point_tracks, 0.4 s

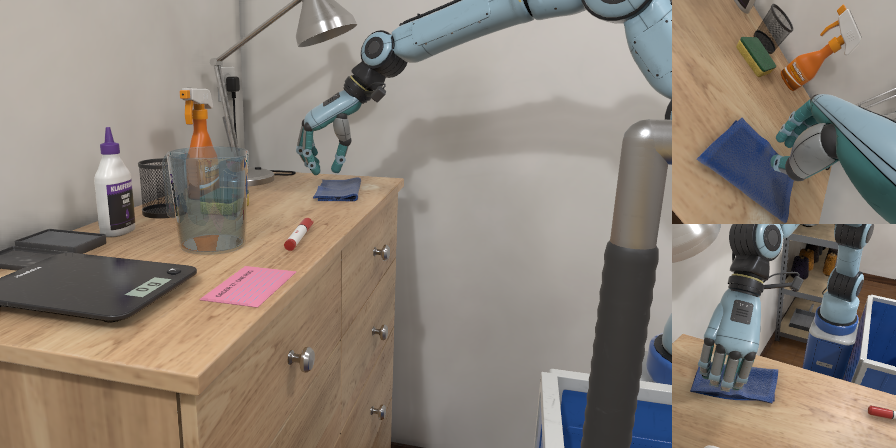R -22 -125 1287, 1 89 46, -100 3 -4, 23, tips 18 35 148, 25 76 149, 5 76 149, -15 77 145, -33 79 130. Camera 1156, 0 -97 -26
0: (323.8, 110.4, 1.232)
1: (334.6, 164.6, 1.288)
2: (314.7, 165.1, 1.286)
3: (0.018, 0.035, 0.148)
4: (0.025, 0.076, 0.149)
5: (0.005, 0.076, 0.149)
6: (-0.015, 0.077, 0.145)
7: (-0.033, 0.079, 0.130)

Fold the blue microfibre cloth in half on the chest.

0: (319.7, 87.0, 1.201)
1: (335.4, 143.6, 1.257)
2: (306.2, 144.2, 1.254)
3: (0.018, 0.025, 0.148)
4: (0.025, 0.086, 0.149)
5: (0.005, 0.086, 0.149)
6: (-0.015, 0.087, 0.145)
7: (-0.033, 0.089, 0.130)
